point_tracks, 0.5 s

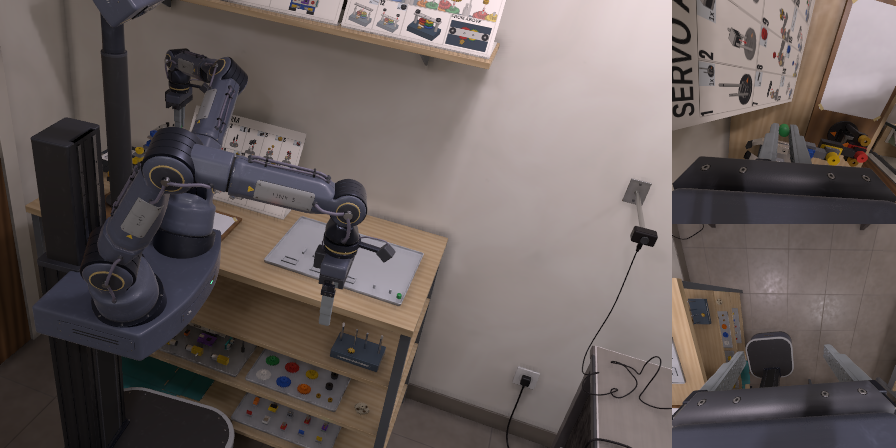R -7 150 1241, -13 84 52, -23 49 -84, 110. L -531 -339 2137, -13 85 52, -21 49 -85, 14. Base. Camera 1136, 13 -84 -52
0: (339.4, 249.2, 1.179)
1: (338.8, 280.6, 1.296)
2: (323.3, 319.4, 1.187)
10: (178.5, 89.5, 2.075)
11: (176.5, 125.0, 2.123)
12: (180.7, 121.5, 2.152)
base: (0.000, 0.000, 0.000)

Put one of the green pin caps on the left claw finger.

0: (338.9, 248.8, 1.179)
1: (338.4, 280.3, 1.296)
2: (322.8, 319.1, 1.187)
10: (157.2, 83.8, 2.101)
11: (156.8, 118.3, 2.156)
12: (159.4, 116.3, 2.172)
